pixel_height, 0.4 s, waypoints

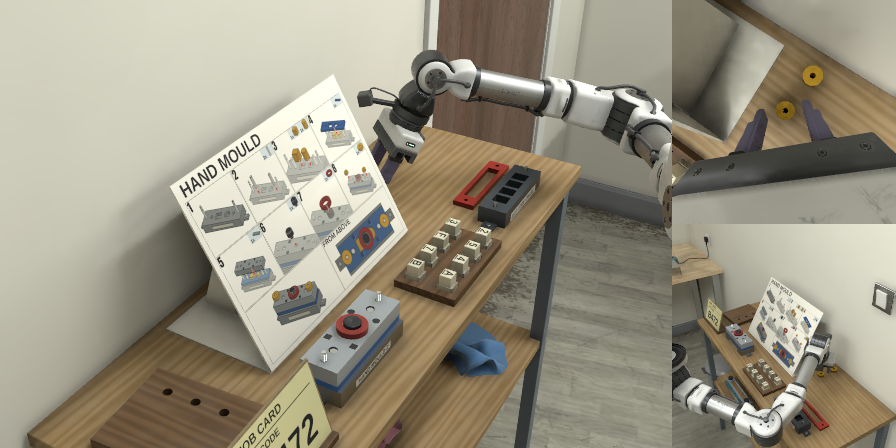R 62 850 1443, -44 89 -11, -25 0 97, 50. Camera 894, 0 55 84, 100 1 0

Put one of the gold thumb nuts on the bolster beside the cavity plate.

R371191018500501500500
